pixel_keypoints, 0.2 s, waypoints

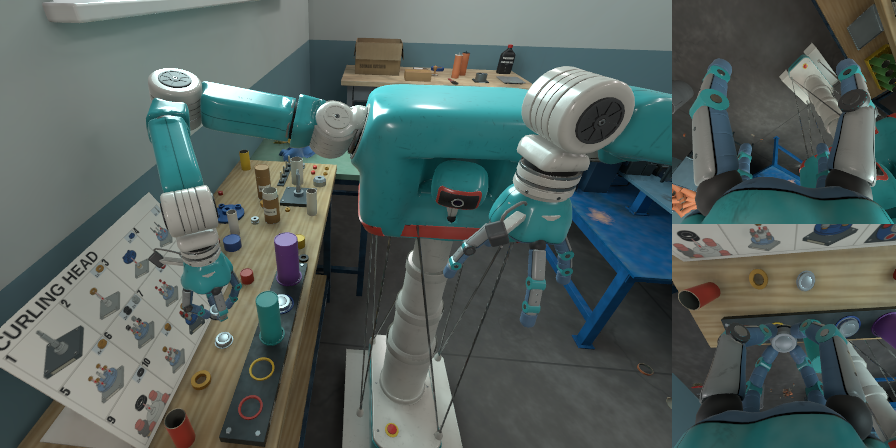R -220 156 639, -1 82 57, 81 -33 49, 25, tips 0 -19 123, 19 0 123, 0 19 123, -19 0 123. L 224 65 453, -2 82 57, -100 -5 4, 126, tips 0 73 123, 73 0 123, 0 -73 123, -73 0 123. Base. Camera 663, 2 -82 -57

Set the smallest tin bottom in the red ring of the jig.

R370556484376636491391625481t500506497i491498496m500491496r510498496 L700453502612567501725576501
